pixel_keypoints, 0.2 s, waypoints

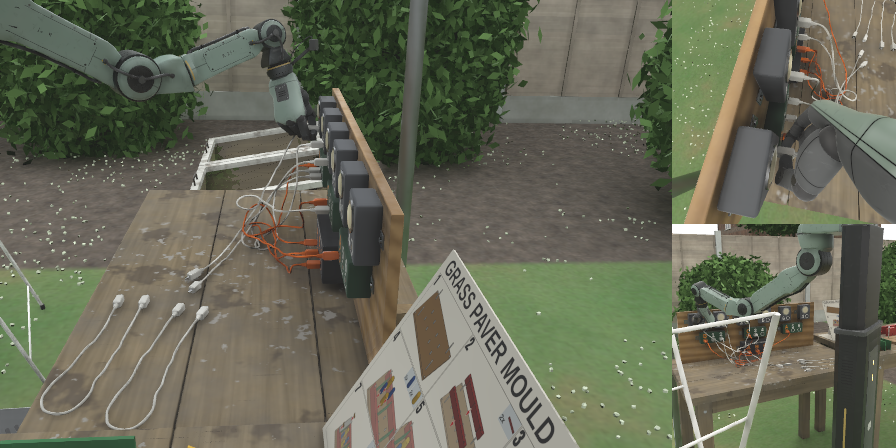R -55 -238 1606, 44 51 74, -9 84 -53, 0, tips 19 42 128, 24 69 133, 8 54 76, -14 52 67. Base. Camera 613, 3 -92 -38

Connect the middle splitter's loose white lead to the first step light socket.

R456316500479358499478364502t507526485i506473480m500500500r500500500 B500500500
